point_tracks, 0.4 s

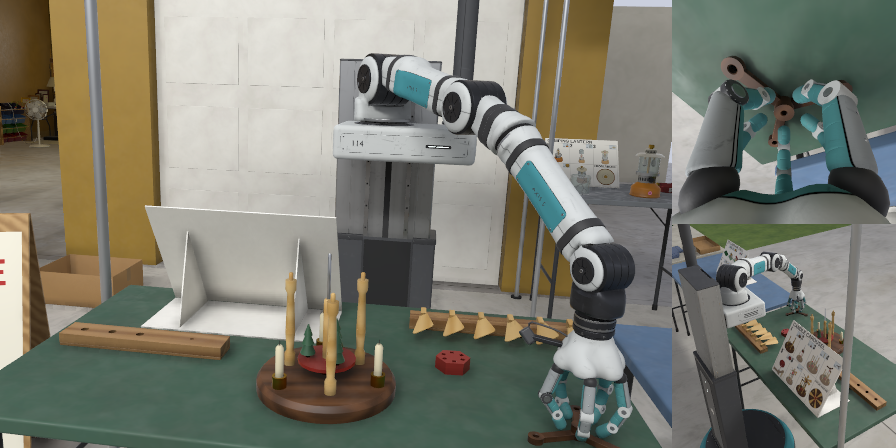R 385 310 957, -3 97 23, 100 3 0, 45, tips 0 -30 147, 29 -10 146, 18 25 146, -18 25 147, -29 -10 147. Base. Camera 529, 3 -97 -22
0: (589.6, 349.5, 0.930)
1: (559.2, 419.5, 0.957)
2: (600.7, 420.8, 0.957)
3: (0.000, -0.030, 0.147)
4: (0.029, -0.010, 0.146)
5: (0.018, 0.025, 0.146)
6: (-0.018, 0.025, 0.147)
7: (-0.029, -0.010, 0.147)
base: (0.000, 0.000, 0.000)

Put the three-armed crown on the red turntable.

0: (589.0, 351.6, 0.931)
1: (561.4, 421.7, 0.958)
2: (597.8, 422.8, 0.958)
3: (0.000, -0.025, 0.147)
4: (0.025, -0.008, 0.146)
5: (0.015, 0.021, 0.146)
6: (-0.015, 0.021, 0.147)
7: (-0.024, -0.008, 0.147)
